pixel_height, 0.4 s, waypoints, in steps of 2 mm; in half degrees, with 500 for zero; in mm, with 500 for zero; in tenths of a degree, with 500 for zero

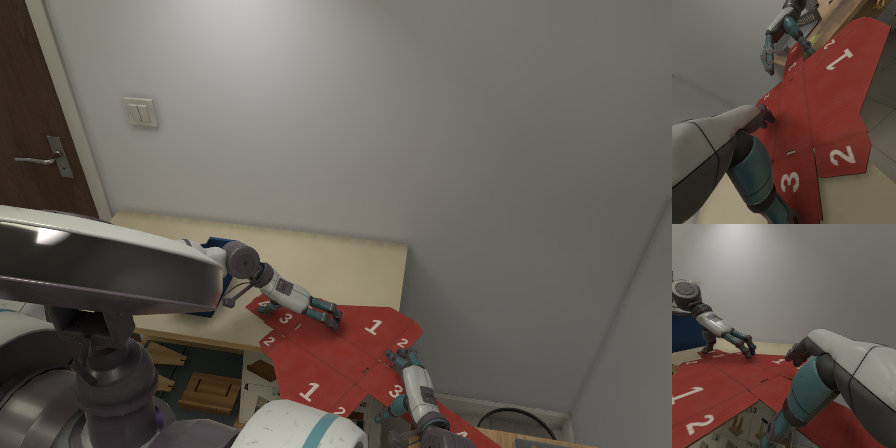R 113 1067 751, -46 71 53, 24 -48 85, 119, tips 21 -14 152, 30 130 154, 6 130 154. L -100 1091 972, 13 96 23, -96 6 29, 119, tips 20 45 129, 30 -160 130, 6 -160 131. Base. Camera 1913, 0 62 78, 100 0 0

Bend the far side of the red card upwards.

R385384423t500500500i500500500m500500500 L298320410499500498500t503499501i500500500 B500500500
